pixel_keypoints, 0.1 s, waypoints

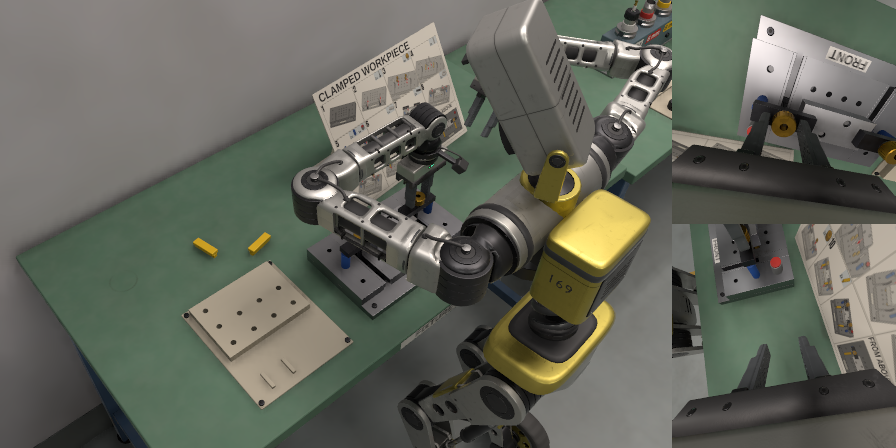R 332 -228 1619, -38 83 41, -65 -56 51, 41. L 180 -61 1521, 0 68 73, -71 51 -48, 39. Base. Camera 1185, 1 -68 -74

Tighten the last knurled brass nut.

R664284500649363500630345500 L585396500580471496581443503 B501500500
